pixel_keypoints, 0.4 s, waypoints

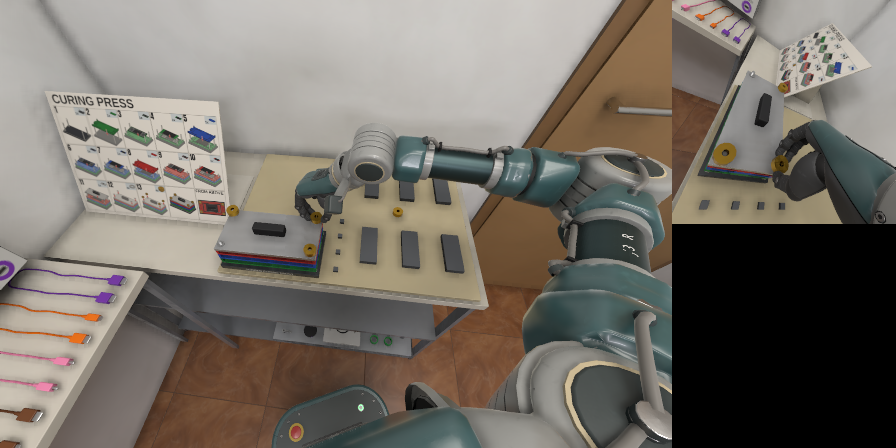R -43 -18 584, 0 60 80, -90 -35 26, 19, tips 14 30 123, 24 64 125, 6 64 125, -10 41 57, -22 41 52. Base. Head -17 53. Camera 569, 0 -59 -80

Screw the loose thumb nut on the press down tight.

R476428496481493495478481501t503510498i499495499m500494498r499501499l500501499 B500500500 E500500
